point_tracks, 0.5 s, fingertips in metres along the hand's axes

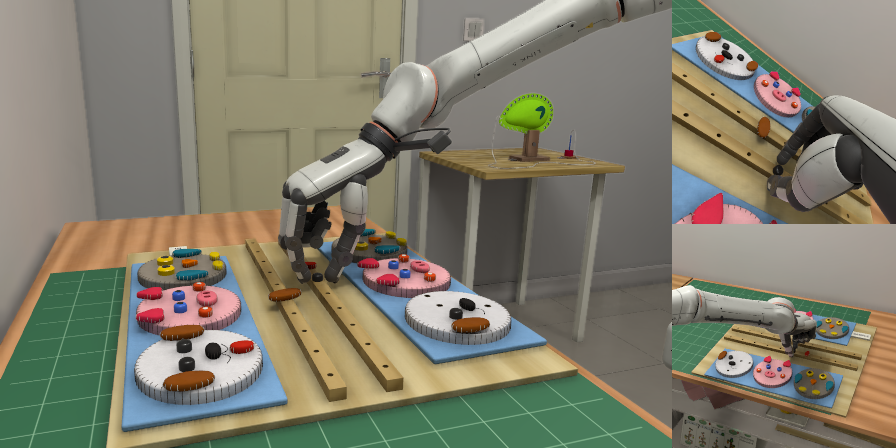R -26 66 828, -10 97 23, -95 -2 -32, 8, tips 22 46 177, 22 87 178, 9 62 105, -14 57 94, -30 55 84. Base. Camera 321, 1 -96 -26
0: (324.9, 187.1, 0.800)
1: (326.3, 268.5, 0.832)
2: (308.1, 268.6, 0.824)
3 thumb: (0.022, 0.046, 0.177)
4 index: (0.022, 0.087, 0.178)
5 middle: (0.009, 0.062, 0.105)
6 ring: (-0.014, 0.057, 0.094)
7 little: (-0.030, 0.055, 0.084)
base: (0.000, 0.000, 0.000)

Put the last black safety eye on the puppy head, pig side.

0: (325.0, 187.5, 0.800)
1: (323.9, 268.9, 0.831)
2: (310.7, 269.0, 0.825)
3 thumb: (0.022, 0.053, 0.177)
4 index: (0.023, 0.080, 0.178)
5 middle: (0.009, 0.062, 0.106)
7 little: (-0.030, 0.056, 0.084)
